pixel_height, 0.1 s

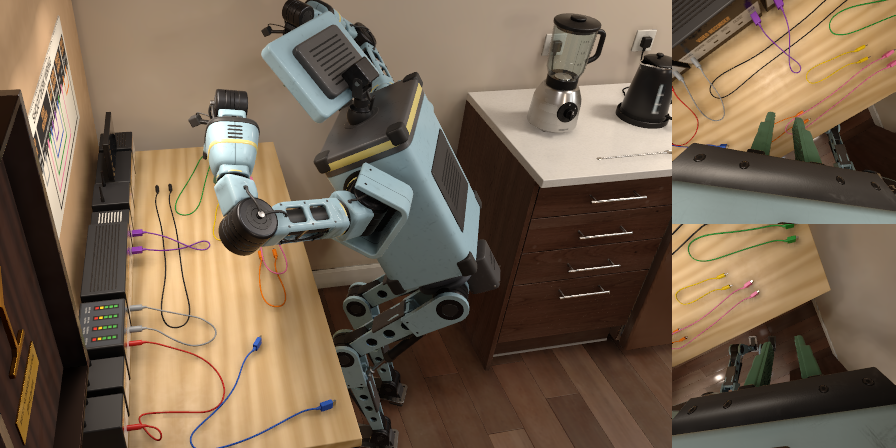R -107 862 1899, -14 99 0, 0 0 100, 31. L -237 893 1387, -15 98 10, 53 0 85, 26. Base. Camera 1184, 3 59 80, 100 -5 0

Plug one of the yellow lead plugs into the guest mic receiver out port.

R287079321 L221176257503519502500 B500500500
